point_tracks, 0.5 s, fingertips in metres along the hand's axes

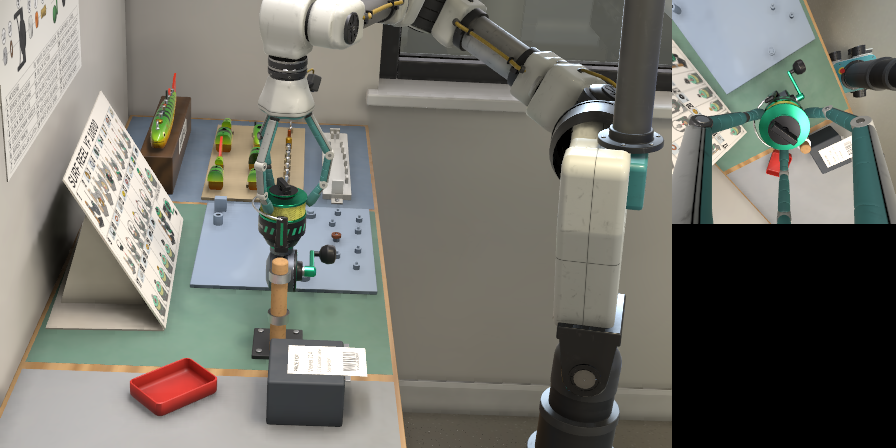R -84 -41 1772, -5 90 43, 51 39 -76, 68, tips 0 -40 198, 35 20 199, -35 21 199. Camera 951, 5 -90 -43
0: (284.5, 125.7, 1.721)
1: (269.0, 186.8, 1.805)
2: (295.6, 207.5, 1.738)
3 thumb: (0.000, -0.040, 0.198)
4 index: (0.035, 0.020, 0.199)
5 middle: (-0.035, 0.021, 0.199)

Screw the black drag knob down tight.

0: (284.7, 125.4, 1.720)
1: (266.4, 184.4, 1.812)
2: (298.8, 209.6, 1.731)
3 thumb: (0.000, -0.049, 0.199)
4 index: (0.044, 0.025, 0.199)
5 middle: (-0.044, 0.025, 0.199)
